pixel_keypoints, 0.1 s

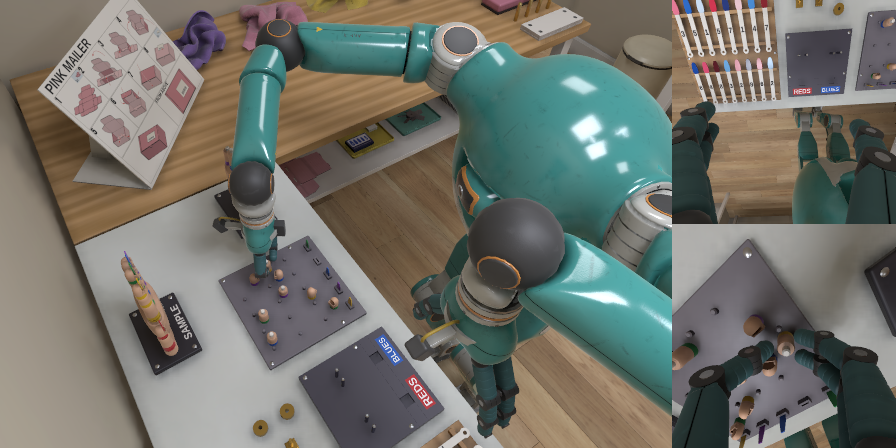R -139 77 984, -1 61 79, 3 -79 61, 19, tips 0 -19 145, 12 18 146, -12 18 147. L 138 160 575, -1 62 79, -44 -71 55, 126, tips 0 75 145, 12 -74 147, -12 -74 147. Base. Camera 851, 1 -62 -79

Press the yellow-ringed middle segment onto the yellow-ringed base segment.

R423502500428566502431546497t500505500i500495500m500495500 L642631500 B500500500
